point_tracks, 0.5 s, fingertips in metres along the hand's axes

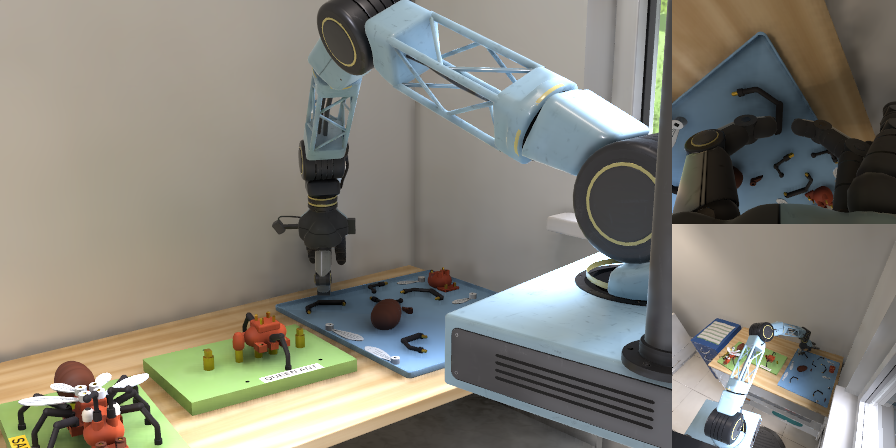R -23 131 1787, 2 93 36, 4 -36 93, 17, tips 0 -21 158, 30 124 157, 0 19 160, -30 122 159. Camera 1361, -2 -97 -23
0: (322.6, 232.4, 1.744)
1: (323.6, 290.0, 1.769)
2: (324.5, 282.5, 1.804)
3 thumb: (0.000, -0.021, 0.158)
4 index: (0.030, 0.124, 0.157)
5 middle: (0.000, 0.019, 0.160)
6 ring: (-0.030, 0.122, 0.159)

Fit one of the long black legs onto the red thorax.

0: (322.3, 235.2, 1.746)
1: (323.7, 292.7, 1.772)
2: (324.5, 285.0, 1.806)
3 thumb: (0.000, -0.020, 0.158)
6 ring: (-0.030, 0.125, 0.157)
